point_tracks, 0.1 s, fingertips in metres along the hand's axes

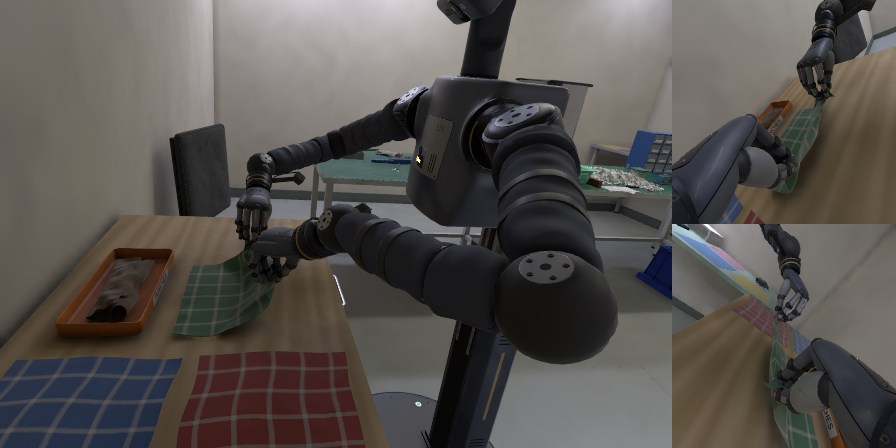R -179 41 948, -5 100 -4, 12 -3 -99, 0, tips 14 37 125, 21 50 126, 5 53 128, -13 48 122, -28 49 110. L -115 92 757, -27 76 59, 76 54 -35, 0, tips 14 -38 125, 21 -50 125, 4 -46 125, -13 -47 121, -28 -49 109. Base. Camera 1279, 9 -93 -36
0: (261.7, 189.9, 0.952)
1: (259.1, 240.5, 0.957)
2: (258.5, 240.6, 0.938)
3 thumb: (0.014, 0.037, 0.125)
4 index: (0.021, 0.050, 0.126)
5 middle: (0.005, 0.053, 0.128)
6 ring: (-0.013, 0.048, 0.122)
7 little: (-0.028, 0.049, 0.110)
10: (286.6, 223.7, 0.685)
11: (277.7, 275.2, 0.753)
12: (270.1, 269.0, 0.760)
13 thumb: (0.014, -0.038, 0.125)
14 index: (0.021, -0.050, 0.125)
15 middle: (0.004, -0.046, 0.125)
16 ring: (-0.013, -0.047, 0.121)
17 little: (-0.028, -0.049, 0.109)
base: (0.000, 0.000, 0.000)

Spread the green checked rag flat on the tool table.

0: (267.8, 194.9, 0.956)
1: (265.4, 245.2, 0.965)
2: (264.9, 245.6, 0.945)
3 thumb: (0.017, 0.054, 0.119)
4 index: (0.020, 0.041, 0.122)
5 middle: (0.004, 0.044, 0.123)
6 ring: (-0.012, 0.047, 0.122)
10: (295.1, 231.8, 0.695)
11: (286.6, 282.9, 0.761)
12: (278.9, 276.8, 0.769)
13 thumb: (0.017, -0.056, 0.119)
14 index: (0.020, -0.039, 0.122)
15 middle: (0.004, -0.043, 0.124)
16 ring: (-0.013, -0.047, 0.122)
17 little: (-0.027, -0.050, 0.109)
